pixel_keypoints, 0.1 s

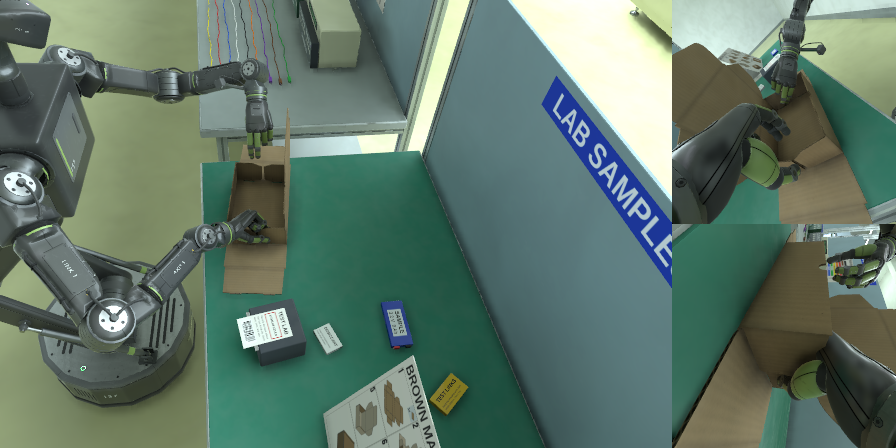R -196 37 1364, 70 42 58, 5 -84 54, 0, tips 9 40 123, 24 50 125, 7 52 124, -10 43 56, -22 42 51. L -242 -221 1456, -5 78 62, -17 -62 77, 45, tips 15 -17 124, 24 -77 125, 6 -77 125, -10 -40 66, -22 -40 59. Base. Camera 1117, 10 -63 -77

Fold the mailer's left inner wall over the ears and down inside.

R393496509428528507429519507t512542474i493478488m498483489r500500500l500500500 L417311528420365520424376512t500504500i500497500m500496500r500499499l501500500 B500500500
